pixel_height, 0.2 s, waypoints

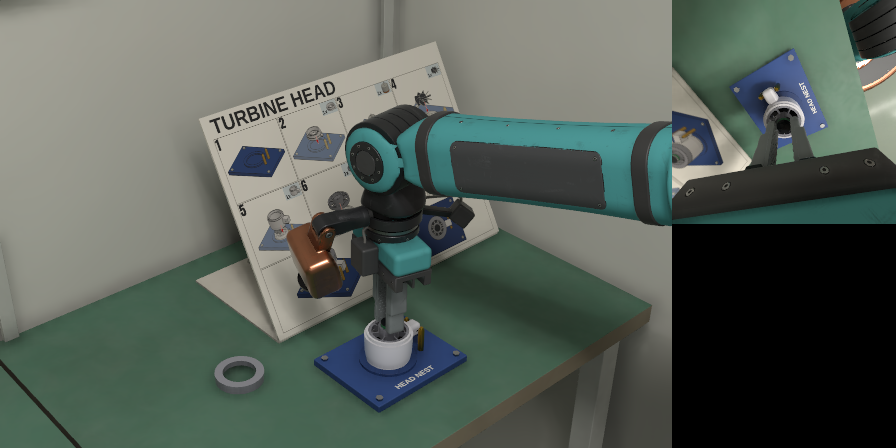R 60 712 1000, 0 100 0, 43 0 -90, 19. Camera 787, 0 50 86, 100 1 0

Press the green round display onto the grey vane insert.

R388315075500500500515
